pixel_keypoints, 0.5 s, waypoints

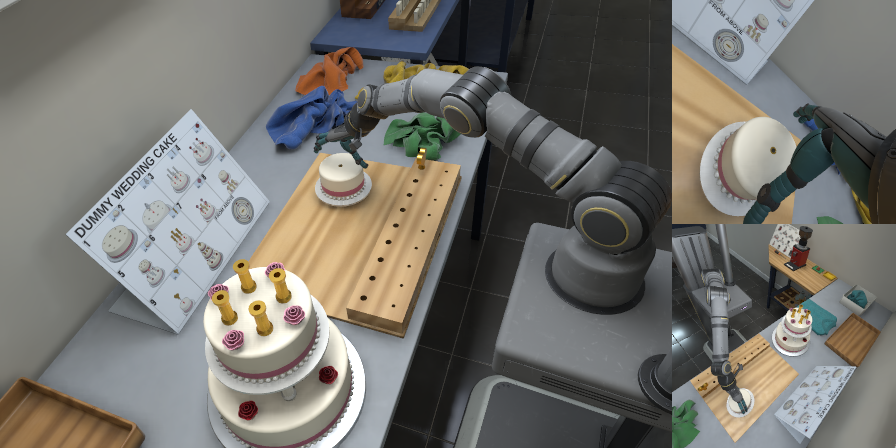R 13 -154 1275, 11 70 71, -82 -34 47, 81, tips 13 -31 89, 18 110 90, 3 111 91. Base. Camera 902, -11 -70 -71

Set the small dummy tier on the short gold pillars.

R500357514t500500500i500500500m500500500 B500500500
